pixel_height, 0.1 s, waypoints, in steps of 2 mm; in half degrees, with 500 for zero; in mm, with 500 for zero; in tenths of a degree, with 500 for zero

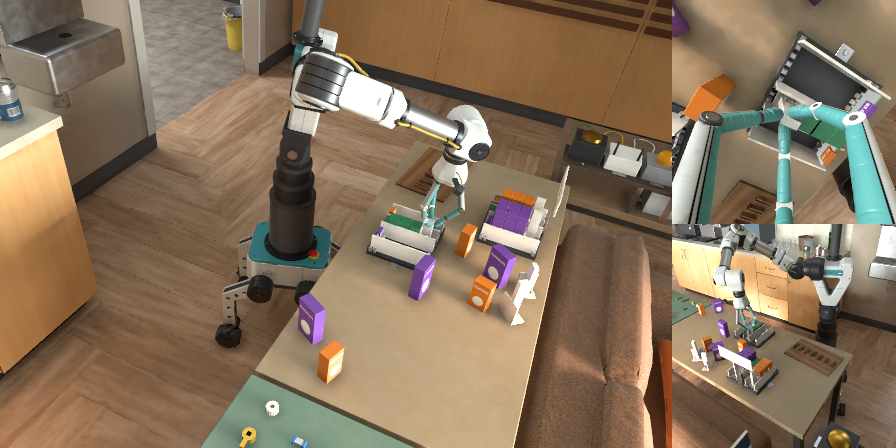R 325 888 1132, -6 100 4, -91 -7 42, 7, tips 0 -8 198, 9 6 198, -9 6 199. Base. Camera 1781, 5 63 78, 100 -8 0

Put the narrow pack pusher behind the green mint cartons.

R431225441500500500508t500509497i470492487m530491486 B500500500
